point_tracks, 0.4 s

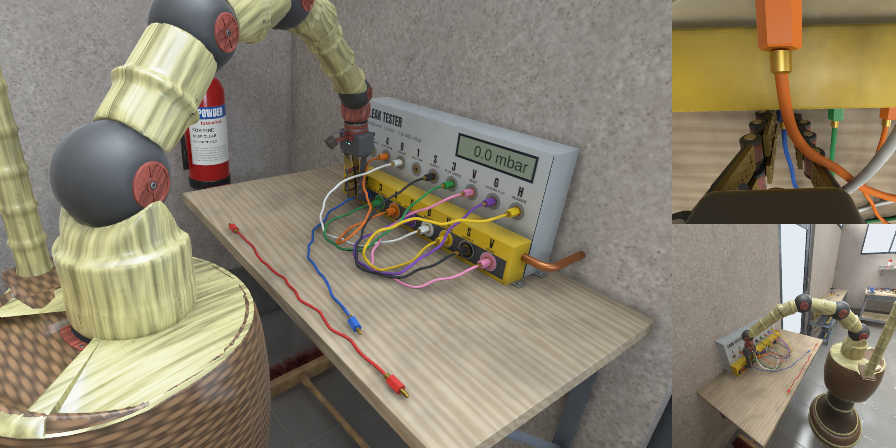R 61 -89 1292, 5 87 49, 58 38 -72, 16. Base. Camera 527, 4 -90 -43
0: (355.8, 150.8, 1.233)
1: (352.9, 189.2, 1.305)
2: (360.8, 193.3, 1.279)
base: (0.000, 0.000, 0.000)

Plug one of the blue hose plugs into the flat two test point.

0: (354.9, 150.5, 1.231)
1: (351.3, 188.4, 1.307)
2: (361.5, 193.8, 1.272)
